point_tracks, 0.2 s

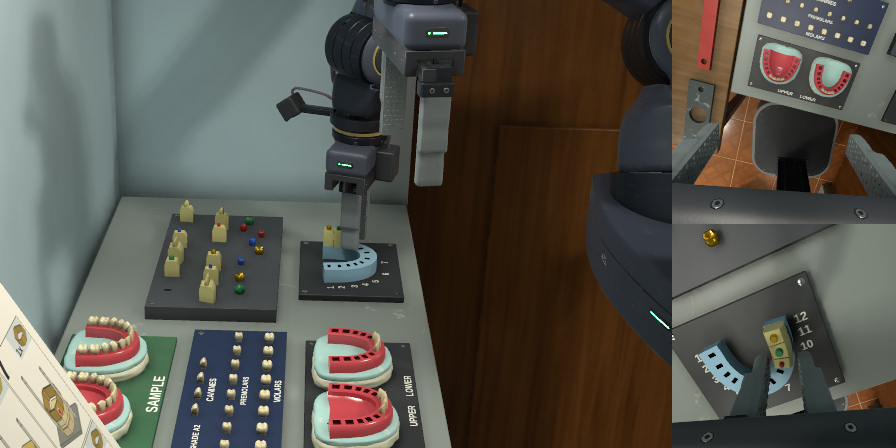R 21 12 1324, -5 91 40, 29 -37 88, 24. L 60 -66 919, -4 92 40, -19 -40 90, 110. Base. Camera 580, 4 -92 -40
0: (358.6, 136.8, 1.276)
1: (347.8, 239.9, 1.305)
2: (358.0, 225.8, 1.343)
10: (418.3, -2.9, 0.870)
11: (390.2, 117.9, 0.977)
12: (429.6, 171.3, 0.860)
base: (0.000, 0.000, 0.000)

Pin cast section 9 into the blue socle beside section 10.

0: (358.9, 130.7, 1.273)
1: (348.1, 234.2, 1.302)
2: (358.3, 220.2, 1.341)
10: (418.7, -3.1, 0.871)
11: (390.4, 117.6, 0.977)
12: (429.9, 171.1, 0.860)
